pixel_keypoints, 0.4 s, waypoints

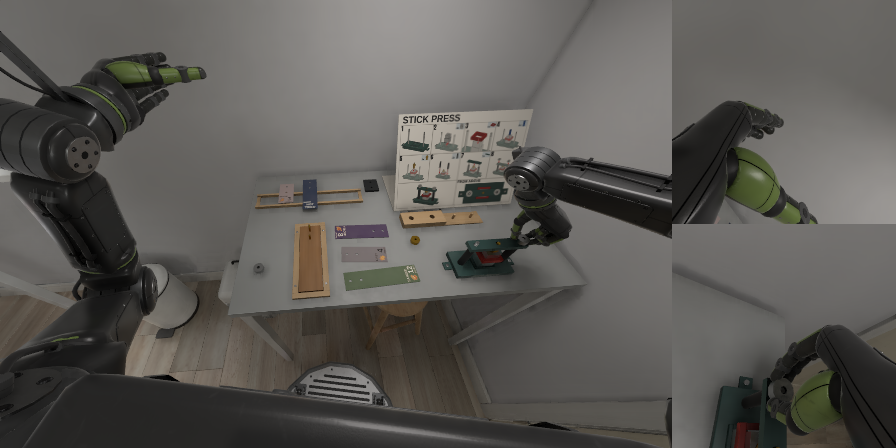R 469 33 559, 1 63 78, 96 21 -18, 17, tips 14 29 124, 23 58 125, 8 63 126, -10 43 56, -22 41 51. L -252 -249 356, 61 -58 54, 79 45 -42, 96, tips 15 12 123, 21 -106 124, 4 -106 125, -13 -107 122, -28 -104 102. Base. Camera 576, 0 -63 -78

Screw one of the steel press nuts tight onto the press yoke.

R722469498676517499696522497t500497500i500503500m500503500r500500500l500500500 L250294499360275499324258499 B500500500
